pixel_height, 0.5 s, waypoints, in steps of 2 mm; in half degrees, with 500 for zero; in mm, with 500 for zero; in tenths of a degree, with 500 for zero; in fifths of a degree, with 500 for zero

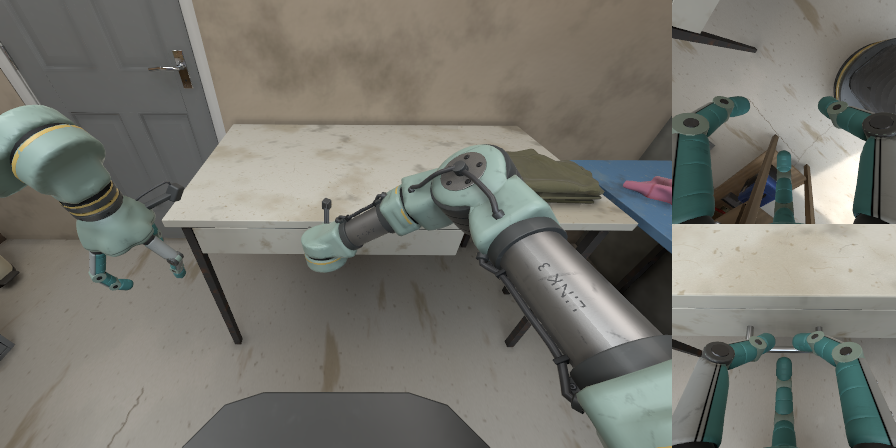R -21 530 560, -1 64 77, 87 39 -32, 22, tips 0 -19 147, 17 9 146, -17 10 147. L -316 376 333, 0 99 17, 97 4 -25, 79, tips 0 48 147, 41 -24 147, -41 -24 147. Base. Head 0 40. Camera 1296, 0 65 76, 100 0 0

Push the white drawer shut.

R332239390496499498535t500479500i518510500m483510500 L153264460500500500535t500521500i518490500m482490500 B500500500 E501500
